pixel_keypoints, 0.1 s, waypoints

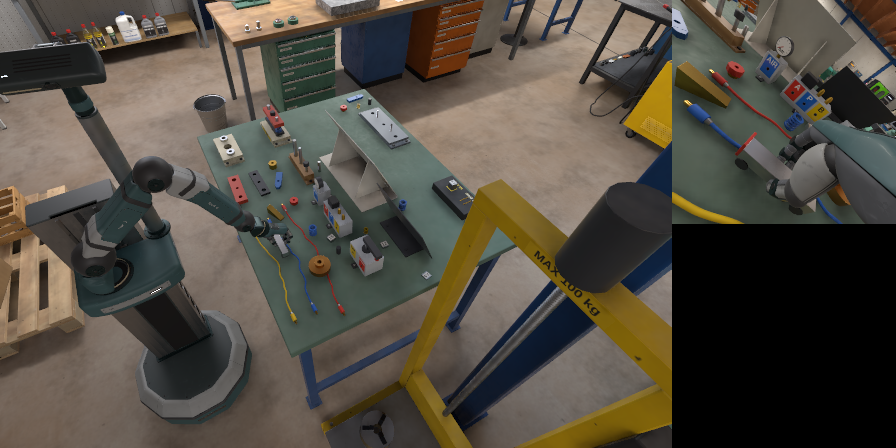R -226 73 1477, 0 63 77, 90 -34 28, 19, tips 15 30 124, 21 63 126, 4 64 125. Base. Camera 1226, 0 -63 -77

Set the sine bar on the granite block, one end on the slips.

R437481465438513468444510465t503529488i499481492m500491496 B500500500
